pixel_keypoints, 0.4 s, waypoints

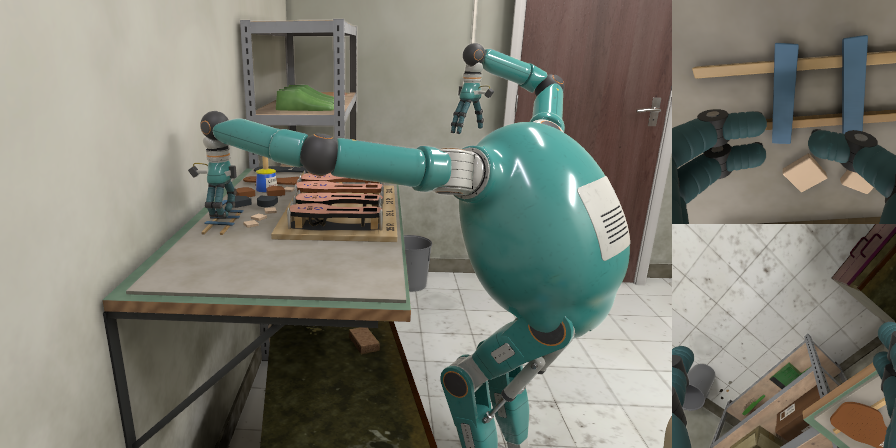R 453 -333 1792, 1 95 33, -72 23 -65, 126, tips 0 -75 146, 12 74 147, -12 74 147. L -294 -24 1382, 3 94 33, 21 -33 92, 26, tips 0 24 130, 12 -19 131, -12 -19 131. Base. Camera 466, -1 -95 -33

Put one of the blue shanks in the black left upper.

R633300500 L379424505386486502380493507t500493498i500504499m500504498 B500500500
